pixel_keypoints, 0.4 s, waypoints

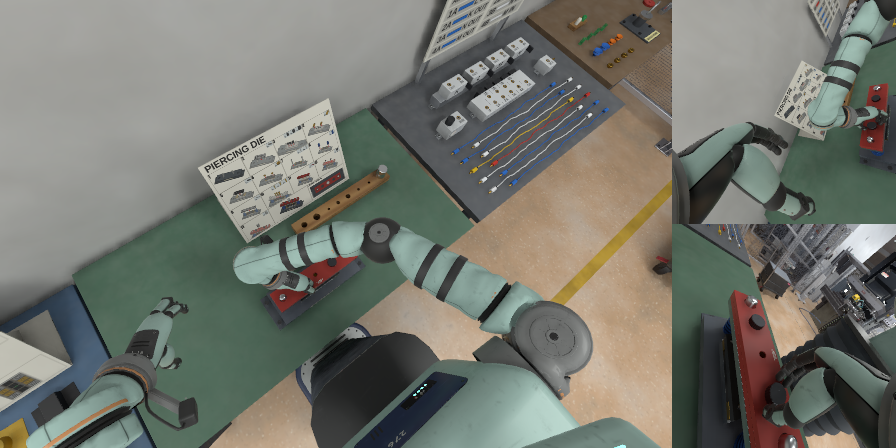R -102 167 849, -9 36 93, 96 27 -1, 32, tips 12 17 104, 20 62 105, 6 62 105. L -255 179 505, -8 36 93, 12 93 -35, 66, tips 12 0 104, 20 -79 105, 5 -79 105. Base. Camera 1844, 8 -36 -93

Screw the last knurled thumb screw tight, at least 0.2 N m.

R460577500454595494469584506t500505500i500495500m500495500 L306660500340704502344625498t500500500i500500500m500499500 B500500500
